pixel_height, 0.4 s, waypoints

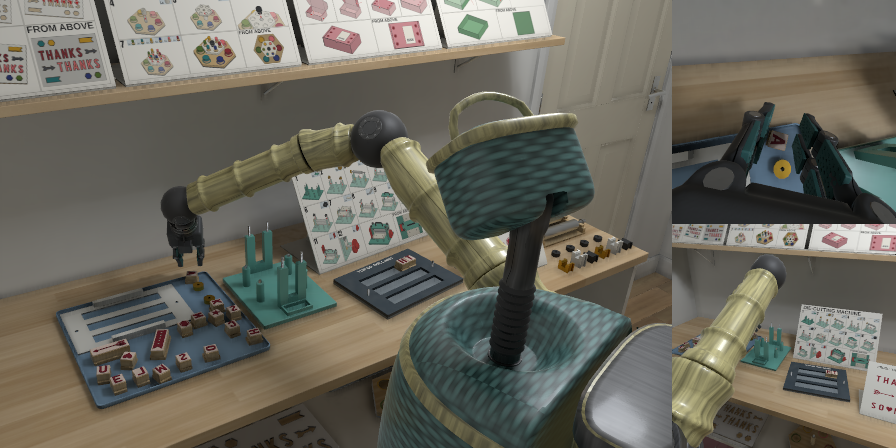R -348 835 1461, -7 85 52, 99 0 13, 36. Camera 914, 1 45 89, 100 -3 0

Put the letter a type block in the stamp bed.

R191265046500501500500
